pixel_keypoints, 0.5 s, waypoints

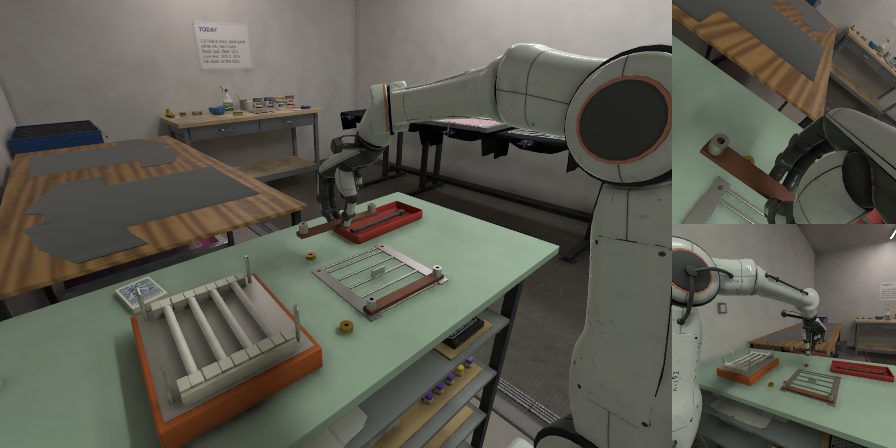R 9 -13 821, 3 91 41, -60 -31 74, 19, tips 22 46 176, 34 86 178, 9 85 177, -14 61 80, -31 59 73. Base. Camera 468, -2 -91 -42

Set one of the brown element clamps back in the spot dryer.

R453418403461501415455496404t501517495i499491497m499491496r500500500l501500500 B500500500
